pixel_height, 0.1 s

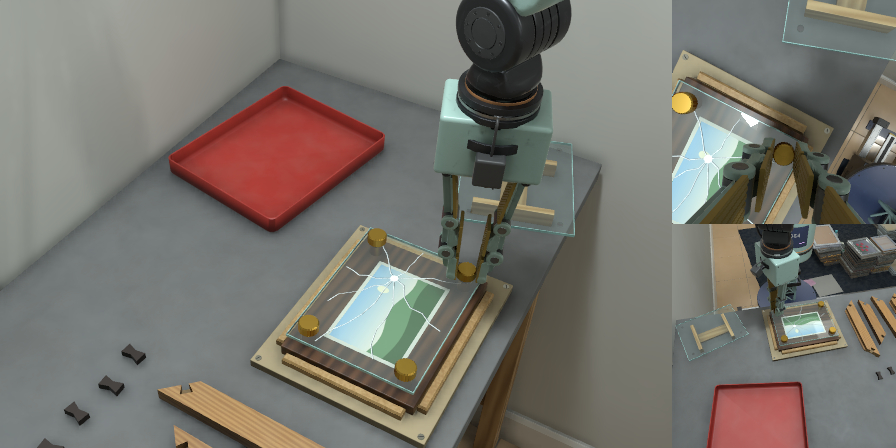R 186 730 732, 0 100 0, 98 0 -17, 24. Camera 808, 2 68 74, 100 -2 0

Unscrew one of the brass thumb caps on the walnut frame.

R468259078500462500515
